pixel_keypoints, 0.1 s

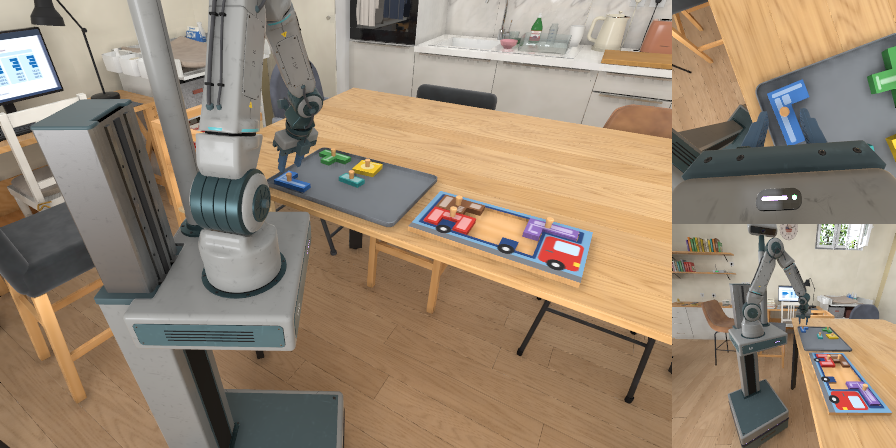R -130 -167 1118, -25 59 77, 76 -37 54, 45. Base. Camera 555, -2 -83 -56

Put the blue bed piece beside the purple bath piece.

R461363500444416500462405500 B500500500
